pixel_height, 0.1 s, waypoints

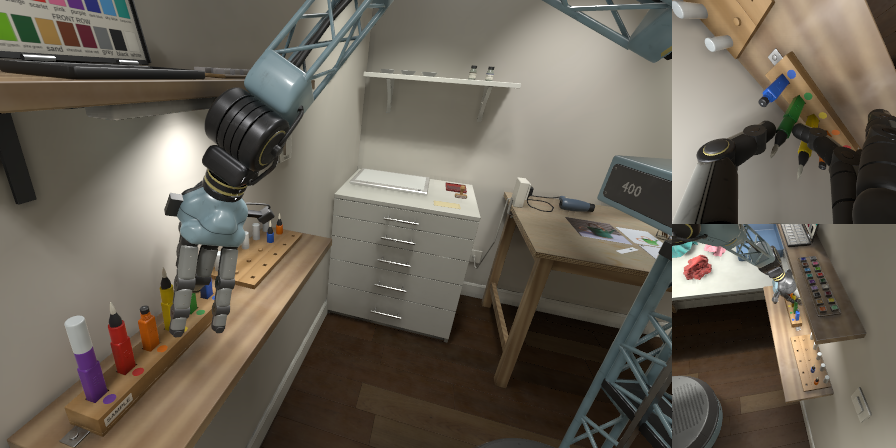R -231 326 500, -44 89 13, 44 34 -83, 21, tips 0 -23 176, 30 113 167, 0 21 178, -30 113 167. Base. Camera 443, 3 41 91, 100 -7 0

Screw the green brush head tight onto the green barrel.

R186269117526446492505t500498500i500500499m500502500r500500500 B500500500
